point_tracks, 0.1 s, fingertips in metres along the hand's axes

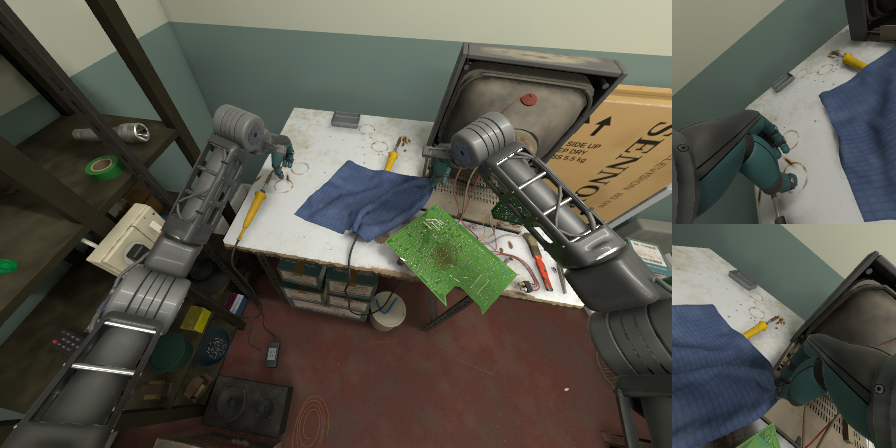R 259 -117 641, 0 58 81, 18 -80 57, 0, tips 14 40 124, 22 50 125, 4 48 125, -13 47 121. L -148 -157 689, 0 57 82, -27 79 -55, 32, tips 15 -23 124, 21 -70 125, 4 -70 125, -13 -71 122. Base. Head 8 55. Camera 1320, 0 -57 -82
0: (449.3, 140.5, 0.543)
1: (432.3, 181.9, 0.635)
2: (431.9, 176.7, 0.647)
3 thumb: (0.014, 0.040, 0.124)
4 index: (0.022, 0.050, 0.125)
5 middle: (0.004, 0.048, 0.125)
6 ring: (-0.013, 0.047, 0.121)
10: (275.0, 131.2, 0.590)
11: (279.9, 174.3, 0.675)
12: (287.0, 162.1, 0.703)
13 thumb: (0.015, -0.023, 0.124)
14 index: (0.021, -0.070, 0.125)
15 middle: (0.004, -0.070, 0.125)
16 ring: (-0.013, -0.071, 0.122)
base: (0.000, 0.000, 0.000)
head: (0.140, 0.960)

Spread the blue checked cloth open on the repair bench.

3 thumb: (0.022, 0.083, 0.097)
4 index: (0.018, 0.021, 0.110)
5 middle: (0.005, 0.035, 0.117)
6 ring: (-0.013, 0.046, 0.121)
10: (282.3, 131.4, 0.594)
11: (287.9, 172.2, 0.684)
12: (294.2, 161.0, 0.707)
13 thumb: (0.015, -0.029, 0.124)
14 index: (0.021, -0.066, 0.125)
15 middle: (0.004, -0.065, 0.125)
16 ring: (-0.013, -0.066, 0.122)
head: (0.141, 0.960)
